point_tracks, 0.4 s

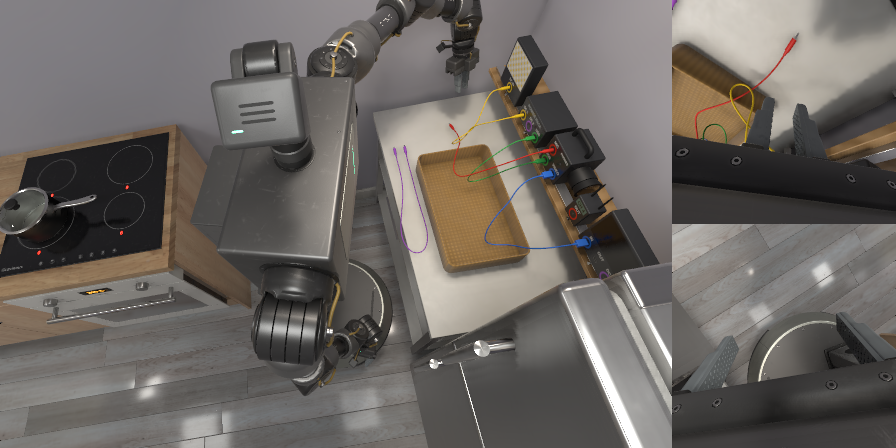R 55 488 1260, -23 71 67, -96 -26 -5, 110. L 455 -498 1262, 23 62 75, 82 -54 20, 23. Base. Camera 1968, -9 -42 -90
0: (359.3, 341.8, 1.180)
1: (367.3, 362.1, 1.263)
2: (332.8, 353.4, 1.256)
10: (461.7, 53.2, 1.173)
11: (464.8, 83.1, 1.267)
12: (456.1, 88.6, 1.258)
base: (0.000, 0.000, 0.000)

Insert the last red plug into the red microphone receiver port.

0: (359.2, 341.8, 1.180)
1: (367.3, 362.1, 1.263)
2: (332.8, 353.4, 1.257)
10: (462.1, 53.2, 1.173)
11: (465.6, 83.0, 1.266)
12: (456.4, 88.3, 1.260)
